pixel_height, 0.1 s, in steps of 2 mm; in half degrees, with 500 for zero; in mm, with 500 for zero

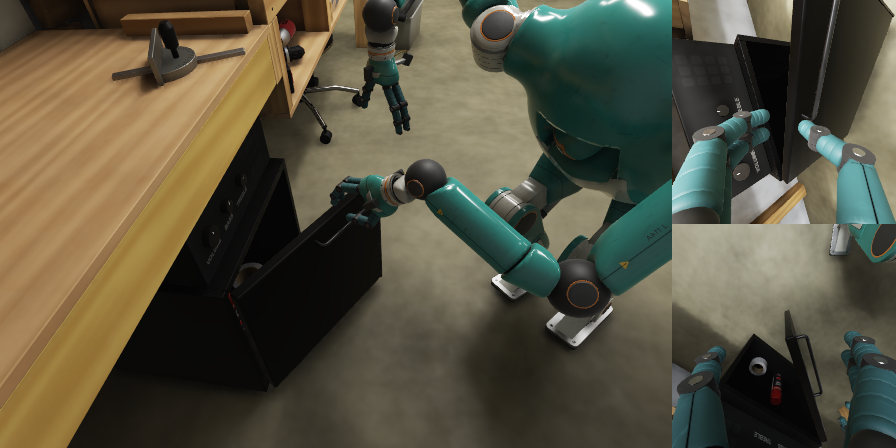R 61 569 942, 0 100 0, 56 0 -83, 126, tips 0 -75 146, 12 74 147, -12 74 147. L -40 643 697, -64 63 44, 48 77 -41, 32, tips 0 25 146, 12 -24 147, -12 -24 147. Camera 1175, -7 70 71, 100 10 0

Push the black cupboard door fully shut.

R381121293501500499500 L345213256500500500499t500501500i500500500m500500500
